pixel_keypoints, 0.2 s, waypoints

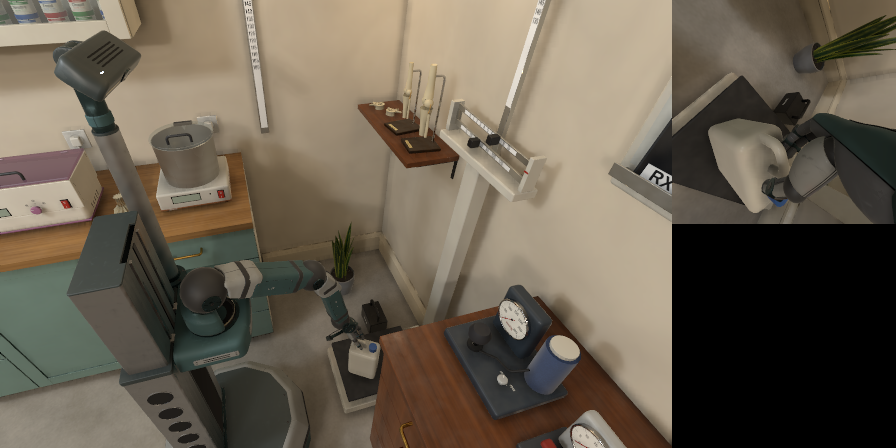R 106 518 1571, 47 84 26, 4 -32 95, 46, tips 15 17 125, 21 78 125, 4 77 125. Camera 1740, 0 -76 -65

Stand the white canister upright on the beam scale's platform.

R507636494521677489520660500t500493500i500515499m500507500
